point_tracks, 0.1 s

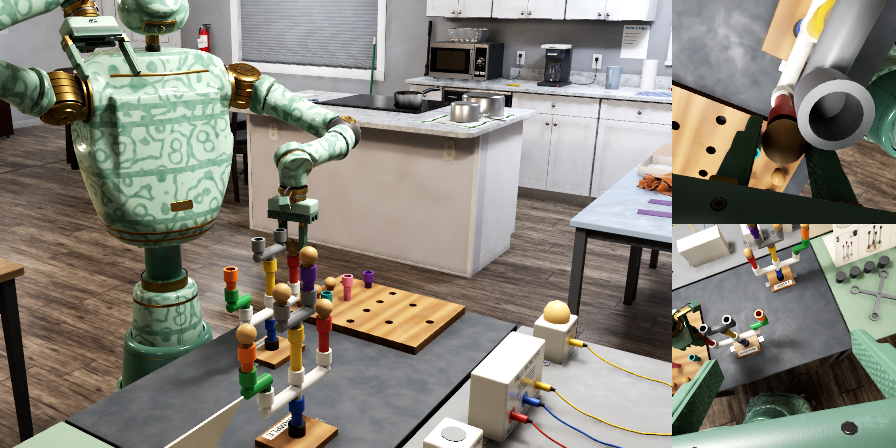R -462 -312 1471, 47 87 -15, -65 22 -72, 110. L -102 57 1707, -2 96 30, -92 -13 37, 37. Base. Camera 781, 1 -95 -30
0: (85.1, 21.9, 1.490)
1: (136.5, 68.3, 1.518)
2: (80.5, 72.7, 1.424)
10: (292.0, 198.2, 1.672)
11: (281.3, 245.3, 1.718)
12: (302.9, 248.7, 1.697)
base: (0.000, 0.000, 0.000)

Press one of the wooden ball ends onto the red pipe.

0: (85.2, 22.0, 1.490)
1: (136.5, 68.3, 1.518)
2: (80.6, 72.7, 1.424)
10: (292.0, 198.3, 1.673)
11: (278.1, 244.9, 1.722)
12: (306.2, 249.3, 1.694)
base: (0.000, 0.000, -0.001)
